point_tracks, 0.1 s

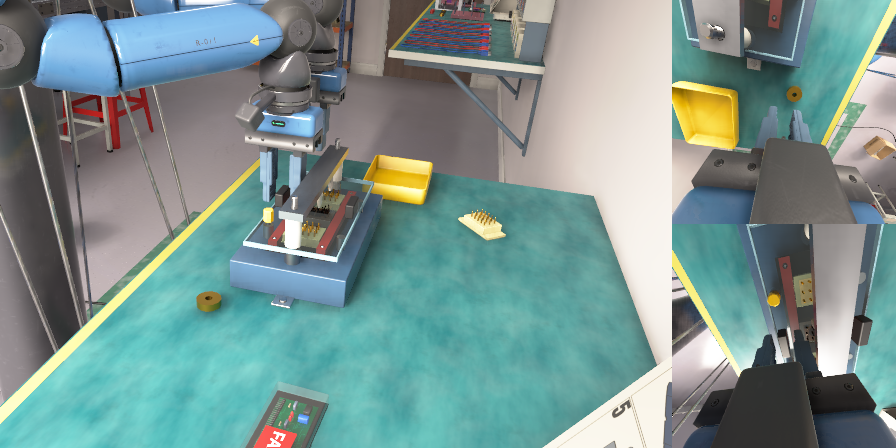R -75 -44 837, -6 89 45, 97 16 -19, 29. L -41 -140 1004, -6 89 45, -97 -16 18, 21. Base. Camera 425, 6 -89 -45
0: (283.7, 108.1, 0.783)
1: (265.5, 189.0, 0.841)
2: (298.6, 194.1, 0.832)
10: (314.3, 68.2, 0.950)
11: (299.4, 138.2, 1.008)
12: (322.6, 141.5, 1.000)
base: (0.000, 0.000, 0.000)

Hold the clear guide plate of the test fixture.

0: (283.9, 107.9, 0.782)
1: (275.3, 190.3, 0.838)
2: (288.9, 192.4, 0.834)
10: (314.4, 68.1, 0.949)
11: (299.5, 138.2, 1.007)
12: (322.7, 141.4, 1.000)
